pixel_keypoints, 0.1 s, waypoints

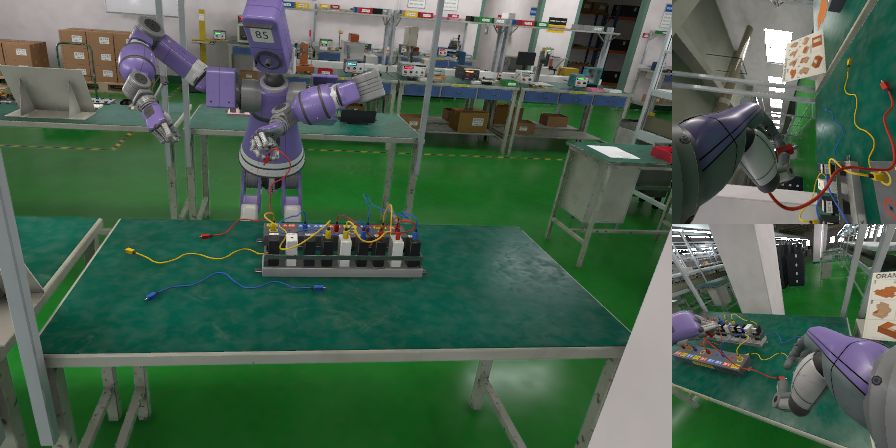R -487 -258 1546, 56 70 44, 15 44 -89, 9, tips 17 30 107, 18 64 108, 6 44 74, -10 40 66. L -205 -191 1493, 26 87 -43, 73 11 67, 2, tips 18 -34 106, 18 -57 108, 7 -45 63, -10 -44 55. Base. Camera 692, 7 -91 -40

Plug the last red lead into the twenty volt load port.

R316330500344374497343376503t501500500i500500500m500500499r500500499 L427361499435408495432407500t500492496i501508495m500500500 B501500500
